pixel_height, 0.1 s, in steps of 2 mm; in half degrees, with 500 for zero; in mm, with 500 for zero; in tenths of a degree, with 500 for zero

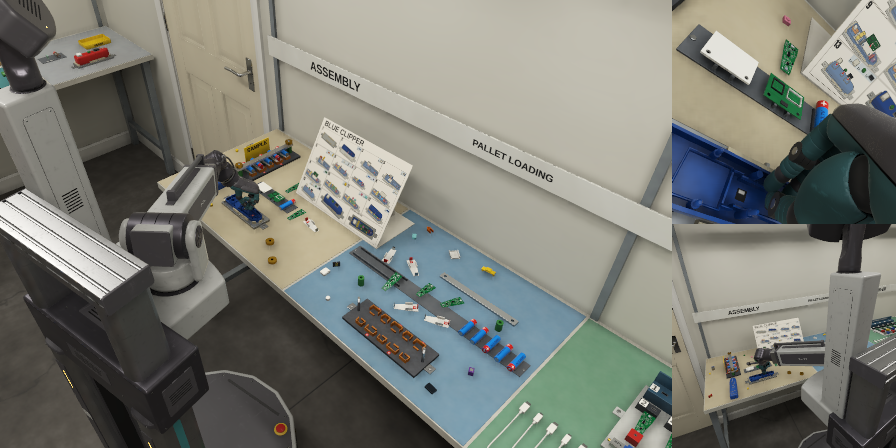R -320 1209 1530, -3 99 -13, 88 8 47, 0, tips 15 44 122, 23 54 121, 6 51 123, -8 30 71, -17 31 63. Base. Camera 2065, -1 65 76, 100 1 0

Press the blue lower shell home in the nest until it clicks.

R247200439500501500507t500491500i500507501m500509500r500502504l500500506 B500500500
